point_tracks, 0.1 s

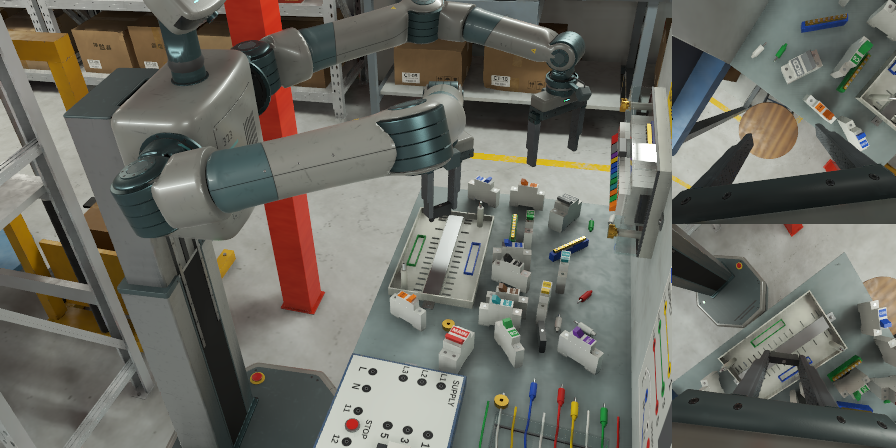R 229 -37 1421, 8 79 60, 89 -32 31, 51. L 526 -173 1575, 9 79 61, -90 33 -30, 114. Base. Camera 977, -9 -79 -61
0: (440.5, 159.3, 1.349)
1: (425.8, 211.1, 1.410)
2: (452.9, 200.9, 1.432)
10: (557.0, 107.4, 1.502)
11: (529.2, 160.2, 1.555)
12: (573.1, 143.6, 1.595)
base: (0.000, 0.000, 0.000)

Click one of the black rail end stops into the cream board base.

0: (449.7, 145.3, 1.399)
1: (435.7, 191.6, 1.474)
2: (461.7, 189.8, 1.470)
10: (557.0, 107.5, 1.502)
11: (529.2, 160.2, 1.555)
12: (573.1, 143.7, 1.595)
